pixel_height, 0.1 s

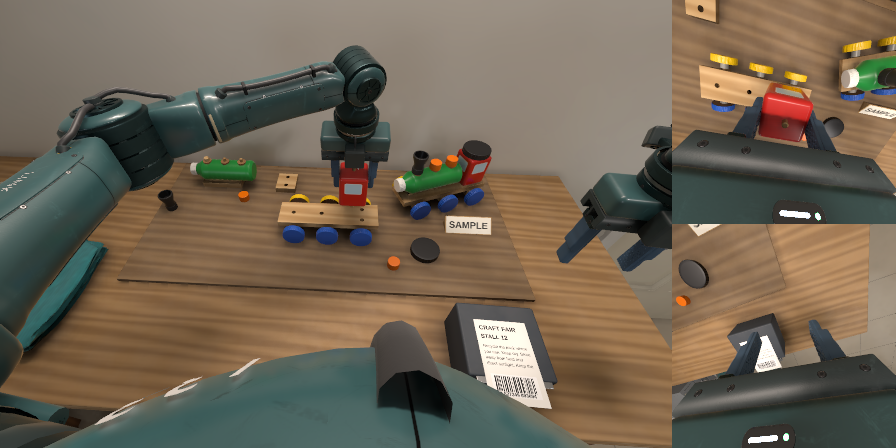R 350 337 238, 1 100 1, 99 0 -17, 67. L 34 388 453, 2 99 14, 100 -1 -6, 54. Base. Head 10 49. Camera 527, 0 75 66, 100 0 0

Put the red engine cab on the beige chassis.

R596255190 L360188129500500500498 B500500500 E499500
